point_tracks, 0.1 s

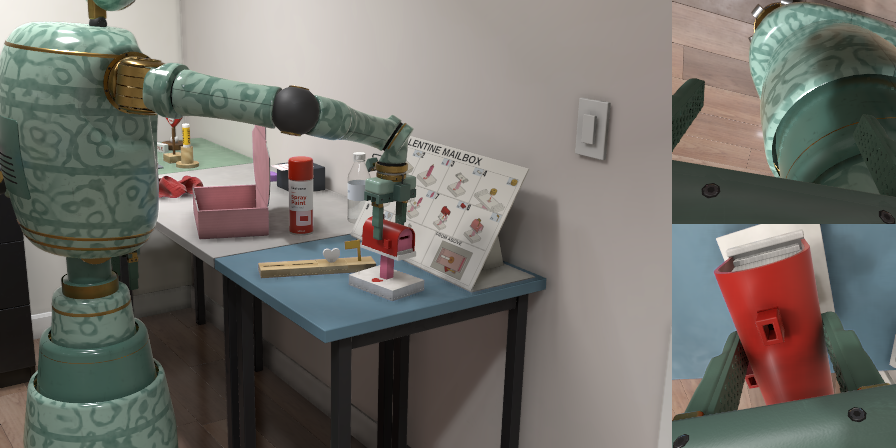R 115 17 1992, -3 96 27, 76 -15 63, 53. L -532 136 2313, -1 96 28, 56 24 -80, 110. Base. Camera 1484, 0 -96 -28
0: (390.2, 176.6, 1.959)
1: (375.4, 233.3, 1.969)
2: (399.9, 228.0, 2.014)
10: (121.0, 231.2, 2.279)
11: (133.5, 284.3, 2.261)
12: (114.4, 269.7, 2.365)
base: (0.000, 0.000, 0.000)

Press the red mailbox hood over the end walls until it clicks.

0: (389.3, 178.4, 1.960)
1: (377.3, 234.9, 1.973)
2: (398.6, 229.7, 2.012)
10: (120.5, 231.0, 2.279)
11: (133.1, 284.1, 2.261)
12: (113.9, 269.6, 2.364)
